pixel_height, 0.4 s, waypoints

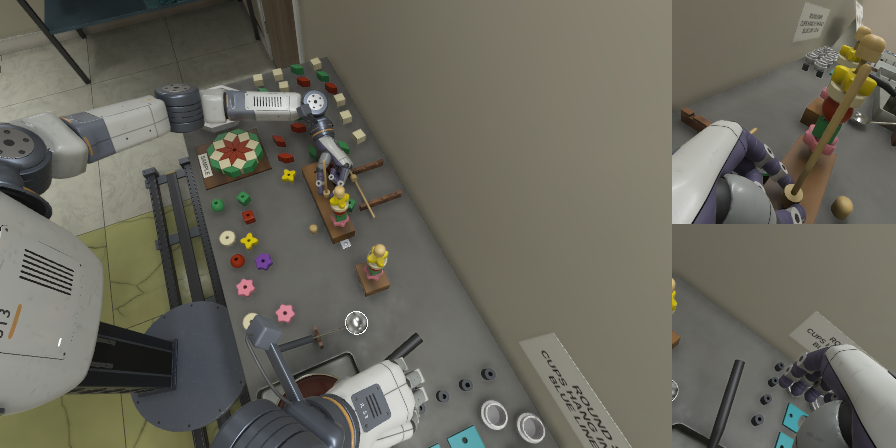R 39 495 2, 0 100 0, 93 0 37, 70, tips 15 5 124, 21 89 126, 4 90 126, -12 90 121, -28 92 108. L -29 719 456, -30 58 -76, -92 4 39, 7, tips 16 -31 124, 16 -61 126, 7 -45 63, -10 -43 55, -22 -42 50. Camera 773, -1 89 45, 100 1 0

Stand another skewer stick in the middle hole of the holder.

R367387278500500500501t500500501i500500500m500500500r500500500l500500500 L330180071500500500533t499523500i500476500m500500505r500503505l500502505
